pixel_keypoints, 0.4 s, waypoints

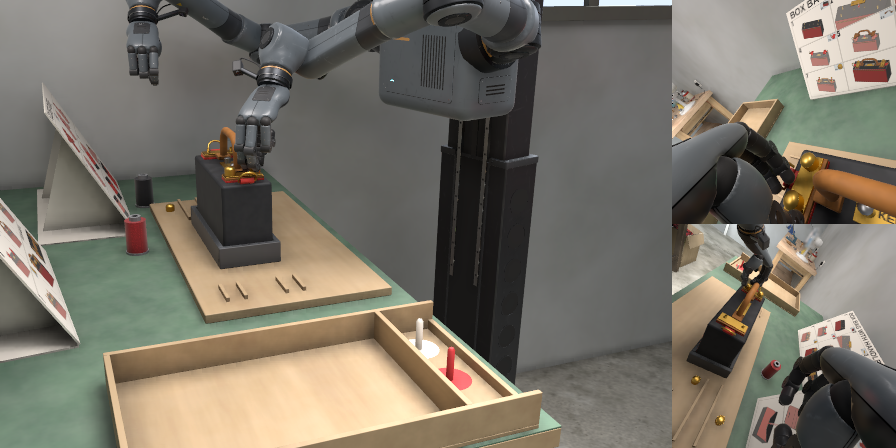R -403 -305 1619, -1 95 32, 12 32 -94, 9, tips 17 29 107, 25 64 109, 6 44 75, -13 40 67. L -146 -114 1329, -1 95 30, 27 -29 92, 26, tips 16 -25 123, 25 -67 125, 6 -67 124, -13 -40 67. Base. Camera 519, 1 -95 -32

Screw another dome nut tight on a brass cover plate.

R312207500317291498316292502t500500501i500500499m500500499r500500500 L413306504422402502407409510t500497501i500501500m500500500r500499500 B500500501
